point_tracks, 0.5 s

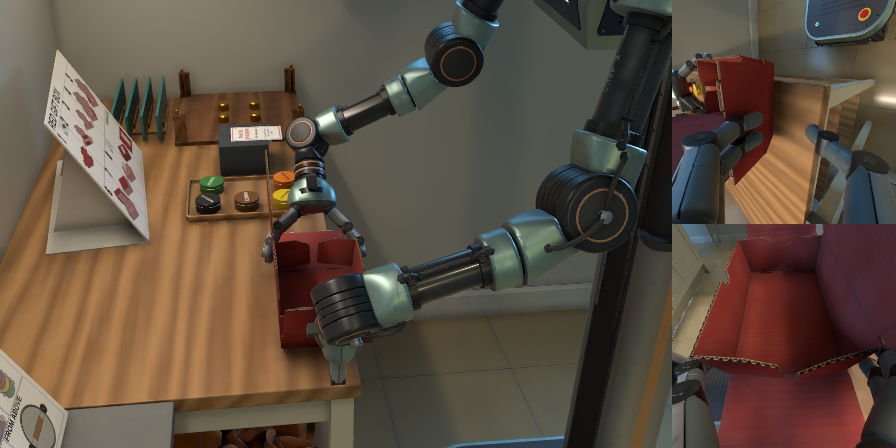R -36 56 1502, 8 93 -36, -99 5 -10, 126, tips 0 -81 140, 12 91 136, -12 85 138. L -4 177 1211, -7 32 95, 8 95 -31, 45, tips 0 32 145, 12 -31 147, -12 -30 147. Base. Camera 834, 0 -87 -50
0: (310.6, 193.4, 1.545)
1: (355.3, 251.7, 1.509)
2: (275.1, 256.2, 1.495)
3: (0.000, -0.081, 0.140)
4: (0.012, 0.091, 0.136)
5: (-0.012, 0.085, 0.138)
10: (337.7, 327.5, 1.097)
11: (333.7, 366.1, 1.200)
12: (330.3, 321.9, 1.221)
13: (0.000, 0.032, 0.145)
14: (0.012, -0.031, 0.147)
15: (-0.012, -0.030, 0.147)
base: (0.000, 0.000, 0.000)

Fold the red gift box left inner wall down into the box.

0: (310.6, 193.5, 1.545)
1: (355.3, 251.8, 1.509)
2: (275.1, 256.3, 1.495)
4: (0.012, 0.090, 0.136)
10: (336.9, 321.7, 1.104)
11: (332.6, 357.4, 1.209)
12: (329.2, 313.3, 1.227)
15: (-0.012, -0.031, 0.146)
